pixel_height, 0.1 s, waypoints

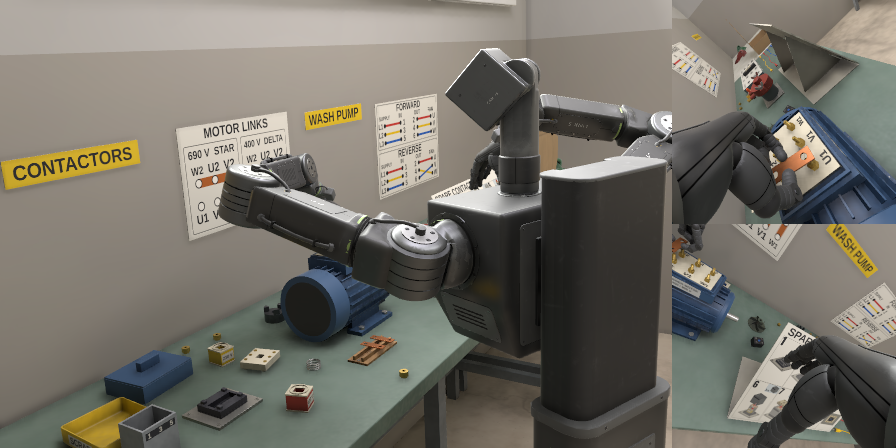R 327 297 1489, 0 100 0, -55 0 84, 81, tips 13 -10 103, 18 89 104, 3 90 105, -11 90 102, -24 88 86. L -32 393 1470, 0 100 0, -56 0 -83, 5, tips 15 -25 91, 15 -49 92, 5 -38 54, -8 -35 48, -18 -34 44. Base. Camera 599, -2 23 97, 100 7 0

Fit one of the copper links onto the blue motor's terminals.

R487187302 L332240205499500498495t501495498i501504498m500501501r500500500l500500500 B500501500
